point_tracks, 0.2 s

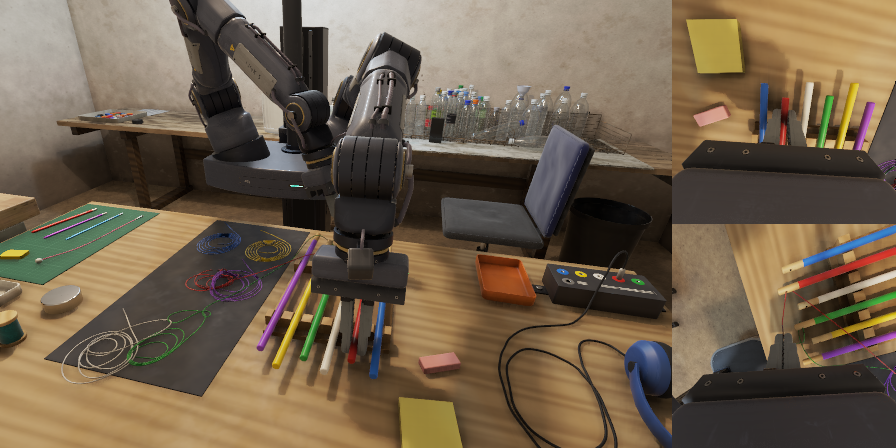R 11 -5 740, 29 91 29, -42 39 -82, 1. L 24 152 469, -5 96 28, -98 -10 17, 9. Camera 368, 2 -90 -44
0: (322.7, 163.7, 0.706)
1: (342.7, 218.4, 0.749)
2: (338.5, 222.4, 0.732)
10: (360.7, 254.0, 0.436)
11: (342.7, 339.3, 0.472)
12: (365.0, 342.9, 0.467)

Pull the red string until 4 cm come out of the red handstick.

0: (321.5, 162.9, 0.710)
1: (341.9, 216.9, 0.756)
2: (335.8, 222.3, 0.733)
10: (360.5, 254.4, 0.435)
11: (336.9, 338.9, 0.473)
12: (370.7, 344.3, 0.465)
